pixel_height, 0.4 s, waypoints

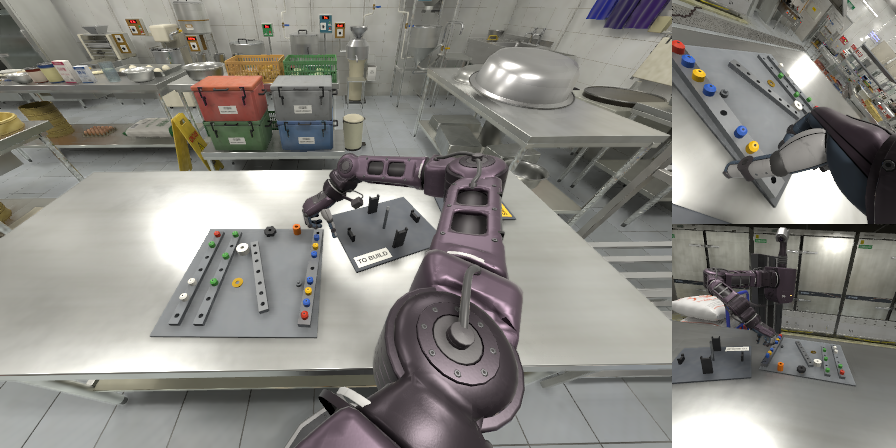R -59 460 453, -5 100 -2, -97 -5 -23, 20, tips 52 -6 97, 16 27 88, 4 26 81, -8 31 50, -18 32 46. Base. Head -52 44. Camera 535, 0 70 72, 100 0 0

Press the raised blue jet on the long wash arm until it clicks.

R315232062497500511492t528507481i500498490m501499486r500501500l500500500 B500500500
